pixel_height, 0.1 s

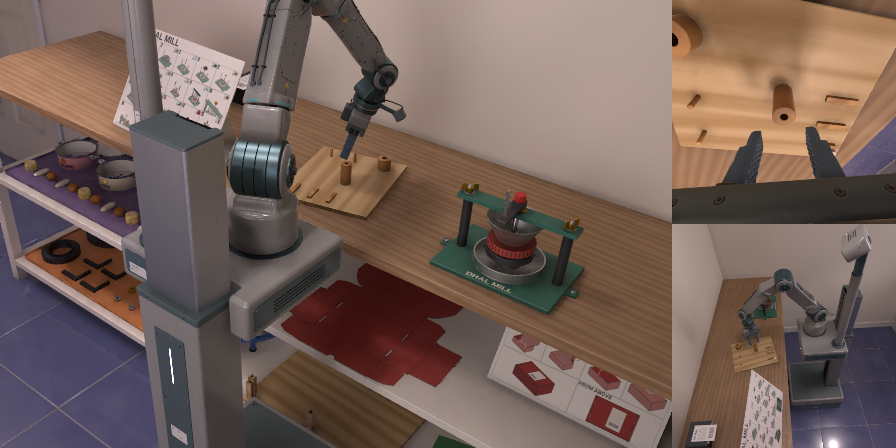R 58 821 1653, -30 95 5, -17 0 -99, 44. Base. Camera 929, 2 53 85, 100 -4 0

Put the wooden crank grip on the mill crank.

R345155091
